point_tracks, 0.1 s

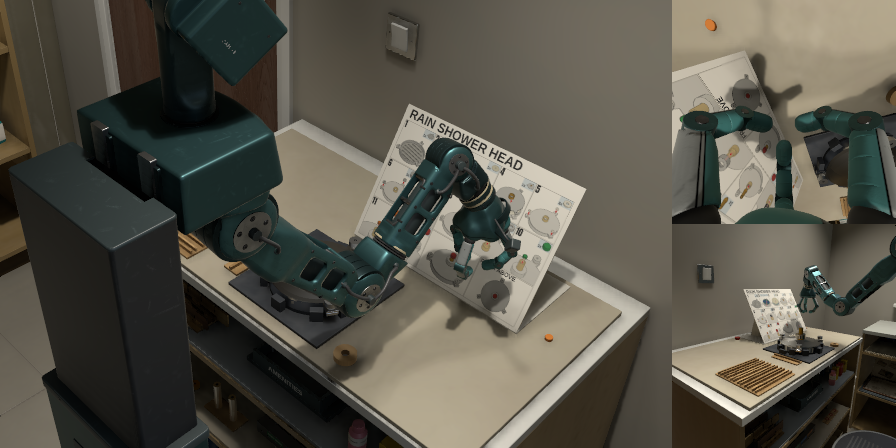R 250 81 1589, -4 79 61, -100 -7 2, 29, tips 0 -23 136, 19 11 136, -20 11 136. Base. Camera 1171, 3 -79 -61
0: (481.2, 214.9, 1.516)
1: (485.0, 268.1, 1.588)
2: (458.3, 266.3, 1.589)
3: (0.000, -0.023, 0.136)
4: (0.019, 0.011, 0.136)
5: (-0.020, 0.011, 0.136)
base: (0.000, 0.000, 0.000)

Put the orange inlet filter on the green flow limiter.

0: (510.7, 219.2, 1.502)
1: (514.0, 273.9, 1.571)
2: (487.0, 269.6, 1.579)
5: (-0.020, 0.012, 0.136)
